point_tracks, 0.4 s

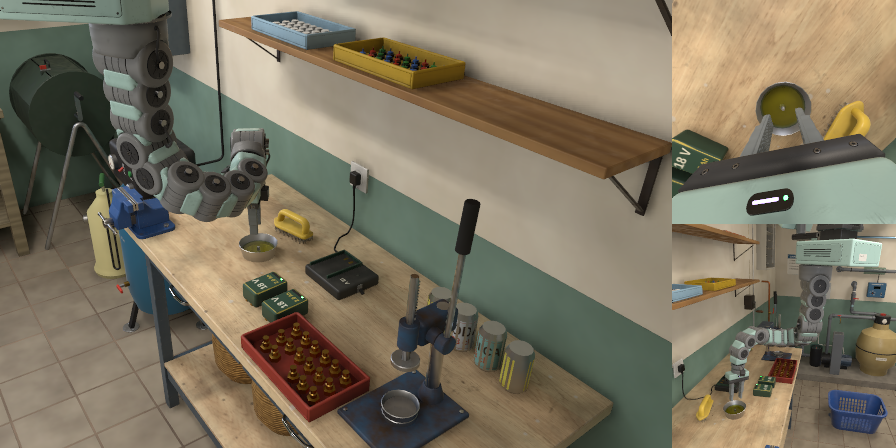R -245 5 1869, -2 82 57, 6 -57 82, 40. Base. Camera 1906, 3 -87 -49
0: (252.3, 191.0, 1.800)
1: (252.7, 230.3, 1.845)
2: (256.0, 218.8, 1.894)
base: (0.000, 0.000, 0.000)

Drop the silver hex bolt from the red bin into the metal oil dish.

0: (251.1, 172.6, 1.767)
1: (251.3, 213.2, 1.810)
2: (254.8, 202.2, 1.860)
